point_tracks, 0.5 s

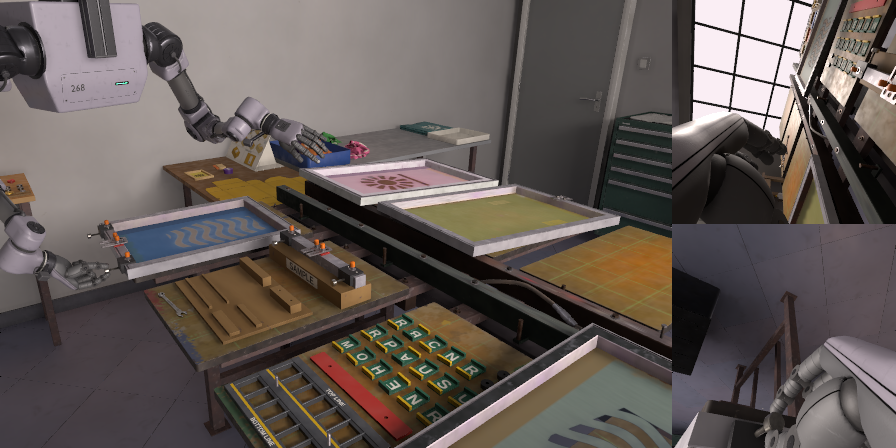R -647 130 1464, 85 -20 49, -19 75 63, 4, tips 14 33 124, 21 58 125, 5 45 62, -12 42 56, -28 40 51. L -80 -195 1557, 65 62 44, -52 -6 85, 96, tips 15 12 123, 26 -105 124, 5 -106 125, -16 -106 122, -40 -102 103. Base. Camera 668, 0 -93 -36
0: (55.4, 280.3, 1.405)
1: (102.8, 266.5, 1.456)
2: (103.5, 272.5, 1.471)
3: (0.014, 0.033, 0.124)
4: (0.021, 0.058, 0.125)
5: (0.005, 0.045, 0.062)
6: (-0.012, 0.042, 0.056)
7: (-0.028, 0.040, 0.051)
10: (279.6, 129.1, 1.504)
11: (298.9, 158.2, 1.606)
12: (317.5, 156.3, 1.507)
13: (0.015, 0.012, 0.123)
14: (0.026, -0.105, 0.124)
15: (0.005, -0.106, 0.125)
16: (-0.016, -0.106, 0.122)
17: (-0.040, -0.102, 0.103)
base: (0.000, 0.000, 0.000)

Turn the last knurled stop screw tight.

0: (55.3, 279.6, 1.403)
1: (103.8, 270.0, 1.454)
2: (102.5, 267.9, 1.471)
3: (0.017, 0.044, 0.120)
4: (0.021, 0.047, 0.121)
7: (-0.027, 0.040, 0.051)
10: (279.7, 129.1, 1.504)
11: (299.0, 158.2, 1.606)
12: (317.5, 156.2, 1.507)
